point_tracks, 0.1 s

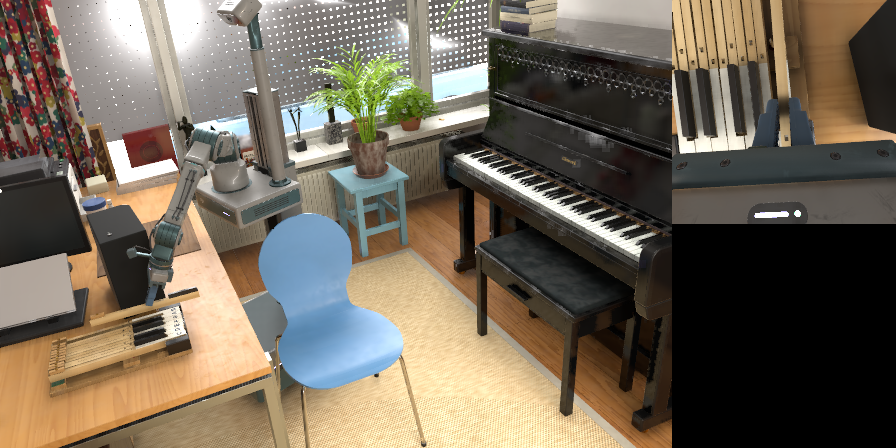R -572 234 1794, -33 90 27, -33 -38 86, 10. Base. Camera 1039, -12 -89 -44
0: (158.4, 264.8, 1.762)
1: (148.9, 301.8, 1.781)
2: (148.3, 296.9, 1.808)
base: (0.000, 0.000, 0.000)

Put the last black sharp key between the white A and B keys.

0: (158.5, 264.5, 1.762)
1: (148.8, 300.7, 1.786)
2: (148.5, 297.4, 1.803)
base: (0.054, 0.000, 0.008)
